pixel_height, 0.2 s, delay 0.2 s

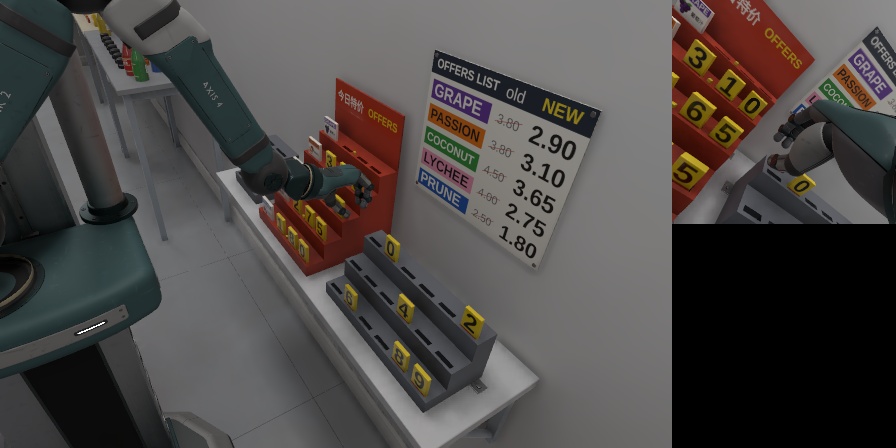R 47 498 733, 36 91 22, 78 -42 47, 21, tips 15 29 124, 24 64 126, 6 65 125. Base. Camera 688, 1 60 80, 100 -2 0

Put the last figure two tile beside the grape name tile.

R353206190500500500501t500500500i500500500m500500500 B563500500
